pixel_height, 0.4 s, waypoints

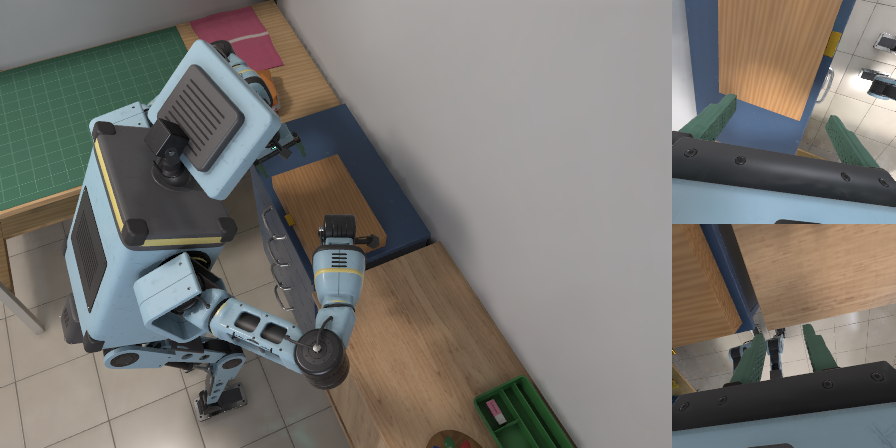R 22 1290 718, 0 100 1, 41 0 -91, 46. L -132 1242 1047, 26 96 12, -87 28 -41, 110. Base. Camera 1445, 1 83 56, 100 -1 0

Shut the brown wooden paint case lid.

done
